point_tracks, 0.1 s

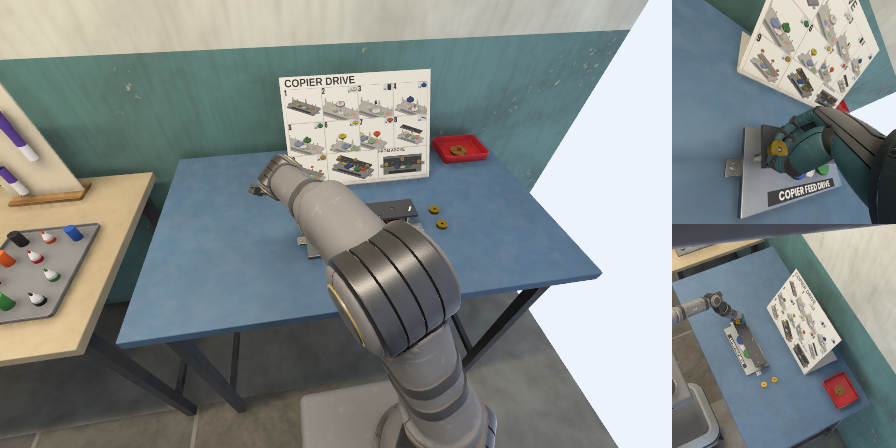R -55 -18 703, -2 69 72, 47 -63 62, 19, tips 13 24 104, 20 55 105, 5 56 105. Base. Head -9 47. Camera 573, 0 -69 -73
0: (309.5, 174.1, 0.617)
1: (307.2, 220.7, 0.691)
2: (315.9, 210.4, 0.715)
3: (0.013, 0.024, 0.104)
4: (0.020, 0.055, 0.105)
5: (0.005, 0.056, 0.105)
base: (0.000, 0.000, 0.000)
head: (-0.161, 0.814)

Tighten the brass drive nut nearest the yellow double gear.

0: (308.2, 174.2, 0.615)
1: (306.5, 216.9, 0.699)
2: (316.1, 213.8, 0.706)
3: (0.015, 0.041, 0.098)
4: (0.018, 0.047, 0.102)
5: (0.005, 0.046, 0.101)
